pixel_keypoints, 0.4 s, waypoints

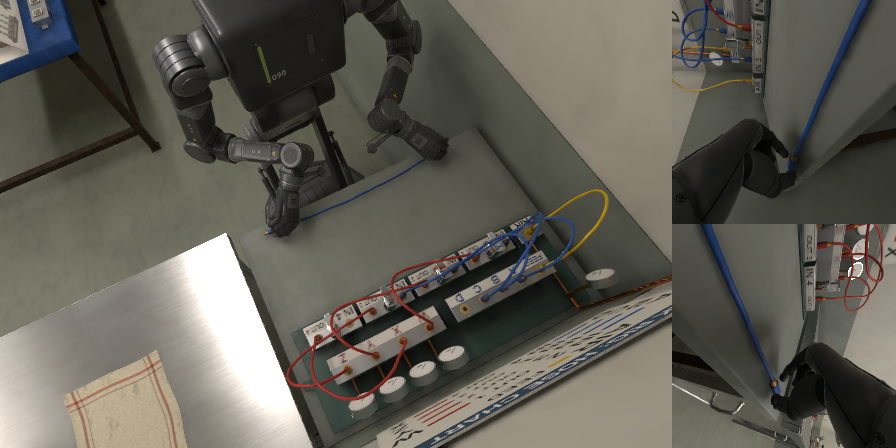R -174 12 1147, -63 52 58, 37 86 -37, 11, tips 15 28 125, 15 65 125, 6 43 74, -10 40 66, -21 39 60. L 304 -226 1208, 64 -13 76, -55 -76 34, 10, tips 15 -29 124, 15 -64 125, 6 -44 74, -10 -40 66, -22 -40 59. Base. Camera 1076, -7 -37 -93

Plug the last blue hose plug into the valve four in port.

R462472508437501506440511509t500500500i500500500m500500500r500500500l501500500 L581388507596382508604395505t500500500i500500500m500500500r500500500l500500500
